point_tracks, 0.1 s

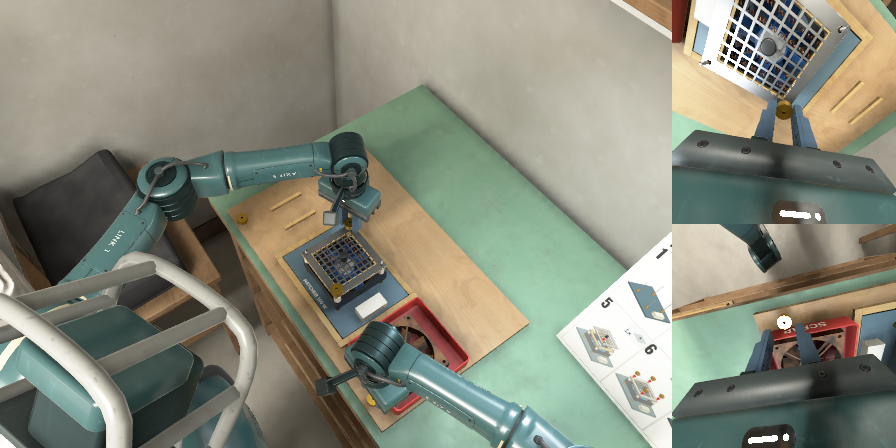R 66 289 977, 3 54 84, -57 -68 46, 31. L 28 -4 1125, 4 54 84, -81 -47 34, 22. Base. Camera 1854, -3 -54 -84
0: (375.2, 367.8, 0.876)
1: (382.1, 403.0, 0.965)
2: (364.4, 378.6, 0.989)
10: (348.0, 185.0, 1.024)
11: (340.6, 215.9, 1.132)
12: (357.8, 225.8, 1.118)
base: (0.000, 0.000, 0.000)

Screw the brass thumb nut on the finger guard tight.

0: (375.4, 368.0, 0.876)
1: (382.2, 403.0, 0.965)
2: (364.5, 378.7, 0.989)
10: (347.9, 184.5, 1.024)
11: (342.0, 211.6, 1.137)
12: (356.4, 229.7, 1.112)
